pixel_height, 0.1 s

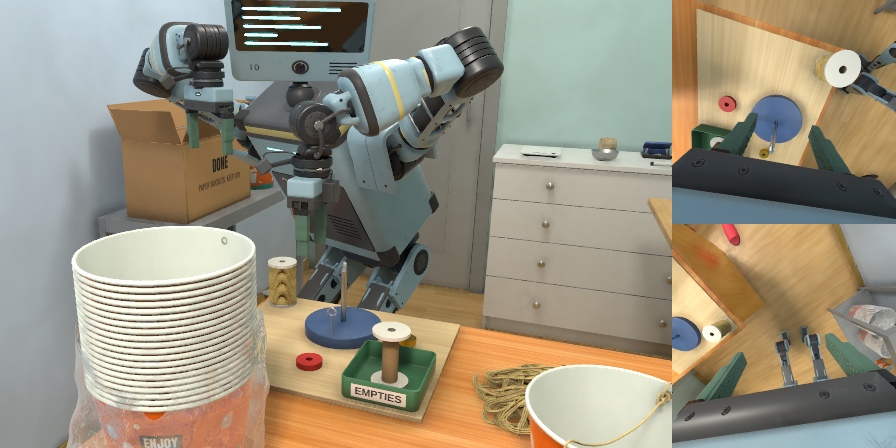R -261 191 1264, 0 100 0, -72 0 70, 110. L -38 320 1006, 0 100 -1, 31 1 95, 72. Base. Camera 485, 0 27 96, 100 -2 0

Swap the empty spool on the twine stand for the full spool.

L296237159501508500500
